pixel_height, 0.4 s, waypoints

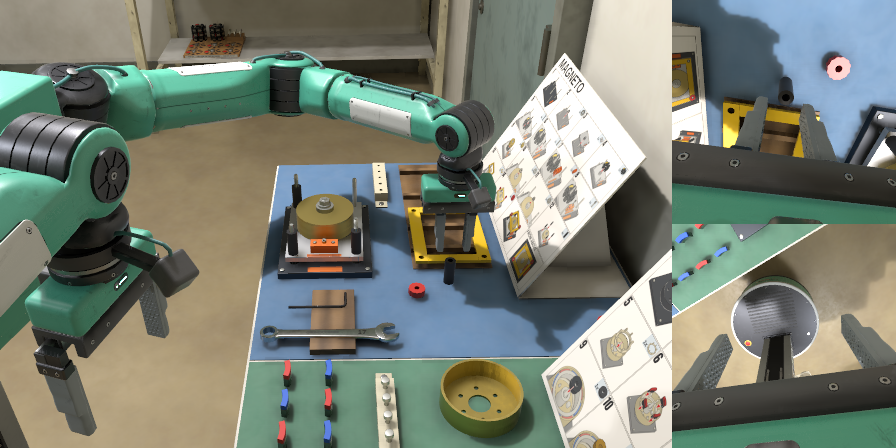R -203 446 427, 0 100 0, -31 0 -95, 110. L 179 662 905, 0 100 0, -100 0 1, 33. Base. Camera 731, -1 57 82, 100 2 0

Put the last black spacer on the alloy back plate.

R121368284500500500500 L450260031500500500500 B500500500
